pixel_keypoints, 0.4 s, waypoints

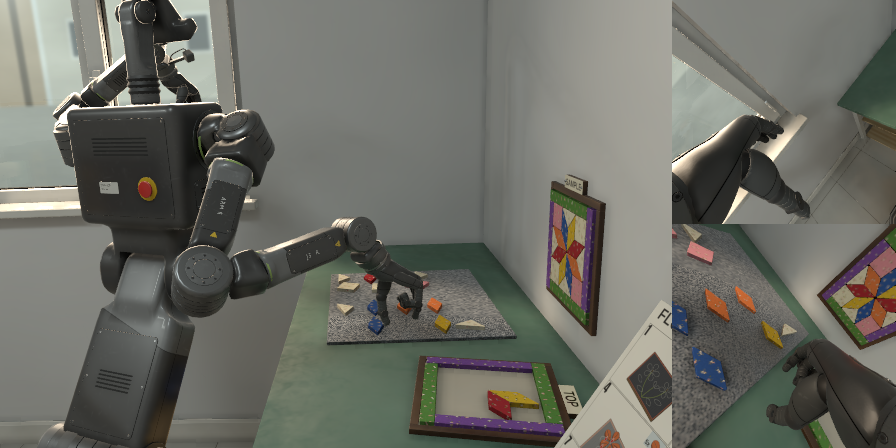R 136 193 1132, 6 97 22, 93 -13 33, 34, tips 14 13 124, 15 80 125, 6 44 74, -10 40 66, -21 39 59. L -428 -306 1581, 5 97 23, -39 23 -89, 96, tips 15 12 123, 21 -106 124, 4 -106 125, -13 -107 122, -28 -104 102. Base. Camera 527, -4 -97 -23

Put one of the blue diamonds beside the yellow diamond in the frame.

R540554569532635564551626572t500500500i500500500m500500499r500500499l500500500 L349280500341345500366341500 B500500500
